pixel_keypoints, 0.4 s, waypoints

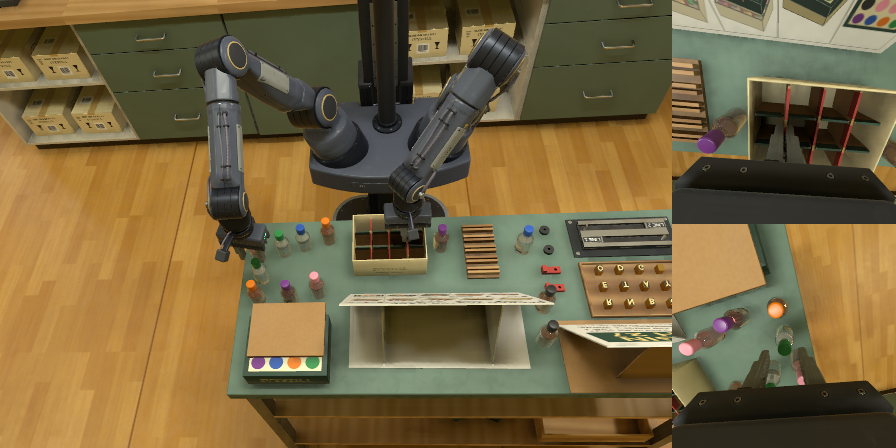R -207 79 1328, 10 55 83, -97 -13 20, 40. L 182 32 1375, 10 55 83, -99 4 10, 2. Base. Camera 1255, -10 -55 -83

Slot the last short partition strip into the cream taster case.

R404507500 L570484514562524513577523513
